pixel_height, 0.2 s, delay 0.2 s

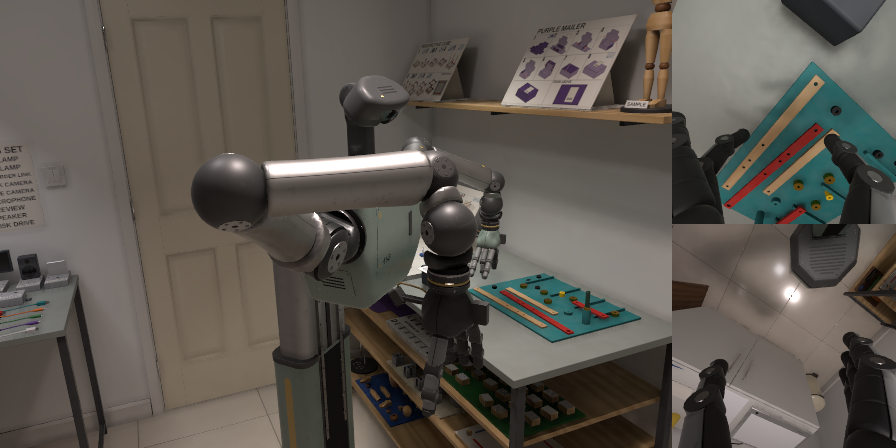R 144 450 718, 0 100 0, 52 1 85, 126, tips 0 -75 145, 23 74 147, 0 74 147, -23 74 147. L 492 685 1760, -2 100 -2, 57 3 82, 86, tips 0 57 146, 23 -103 129, 0 -47 146, -23 -102 129. Base. Camera 800, -1 27 96, 100 5 0

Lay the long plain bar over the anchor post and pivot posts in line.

R447377351 L490270111500466500471t500487496i500500500m500519484r500501500 B500500500
